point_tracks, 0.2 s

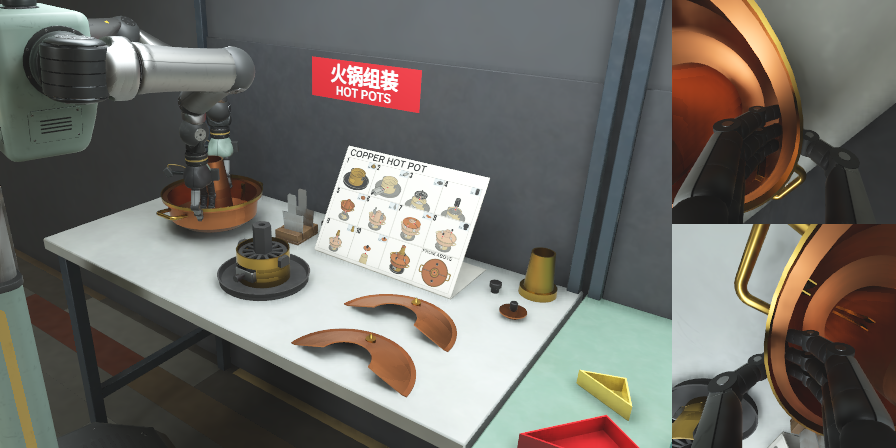R -374 -30 1698, -1 91 42, 7 -42 90, 6, tips 0 -15 144, 23 10 146, 0 8 146, -23 10 146. L -356 -134 1939, 0 92 39, 7 -39 92, 5, tips 0 14 144, 23 -11 146, 0 -9 146, -23 -11 146. Base. Camera 748, 1 -92 -40
0: (196.8, 171.4, 1.648)
1: (199.1, 214.0, 1.687)
2: (201.6, 210.3, 1.710)
3: (0.000, -0.015, 0.144)
4: (0.023, 0.010, 0.146)
5: (0.000, 0.008, 0.146)
6: (-0.023, 0.010, 0.146)
10: (219.9, 144.0, 1.893)
11: (223.6, 179.5, 1.951)
12: (221.7, 182.1, 1.928)
13: (0.000, 0.014, 0.144)
14: (0.023, -0.011, 0.146)
15: (0.000, -0.009, 0.146)
16: (-0.023, -0.011, 0.146)
base: (0.000, 0.000, 0.000)

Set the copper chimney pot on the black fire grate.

0: (197.7, 164.4, 1.636)
1: (200.4, 207.3, 1.676)
2: (202.2, 204.5, 1.694)
3: (0.000, 0.008, 0.132)
4: (0.023, -0.004, 0.140)
5: (0.000, -0.004, 0.140)
6: (-0.023, -0.004, 0.140)
10: (219.2, 138.1, 1.879)
11: (222.8, 174.0, 1.937)
12: (221.4, 176.1, 1.919)
13: (0.000, -0.009, 0.132)
14: (0.023, 0.004, 0.140)
15: (0.000, 0.004, 0.139)
16: (-0.023, 0.002, 0.140)
